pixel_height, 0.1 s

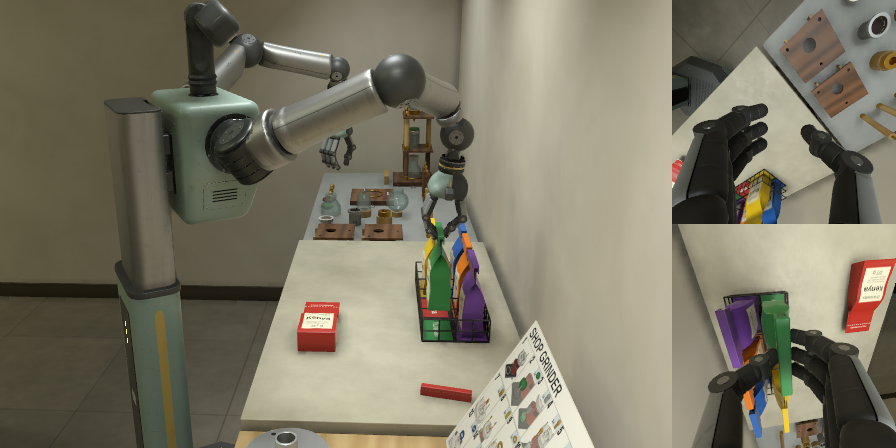R 241 555 1566, -12 99 2, -99 -12 5, 8, tips 0 -13 143, 23 13 146, 0 12 146, -23 12 146. L 6 547 2218, 0 100 0, 75 0 67, 38, tips 0 29 145, 23 -27 146, 0 -27 147, -23 -27 147. Base. Camera 821, 0 32 95, 100 1 0

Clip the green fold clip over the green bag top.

R439238246500499500492t500534478i500480491m500479490r500479490 L339161275500500500501t500500500i500500500m500500500r500500500 B500500500
